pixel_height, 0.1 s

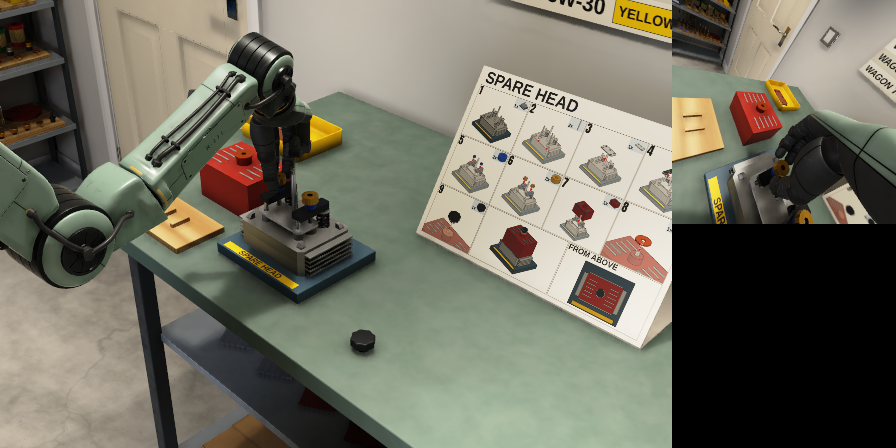R -96 643 1180, 1 100 0, 17 0 98, 29, tips 19 33 149, 31 80 150, 9 81 150, -13 49 77. Base. Camera 785, 0 53 85, 100 0 0

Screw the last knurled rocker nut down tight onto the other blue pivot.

R277174141499463501492t500505500i500495500m500495500r500500502
